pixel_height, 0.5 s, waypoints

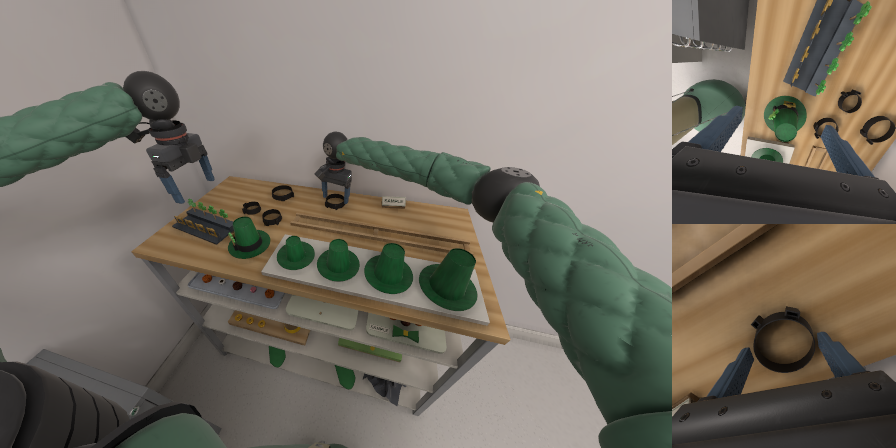R 0 491 752, 0 100 0, -88 0 47, 84. L -369 303 513, 0 100 1, 25 -1 97, 103. Base. Head 14 39. Camera 519, 0 64 77, 100 0 0

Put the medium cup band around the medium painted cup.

R335196029500500500494 L194186216 E501500
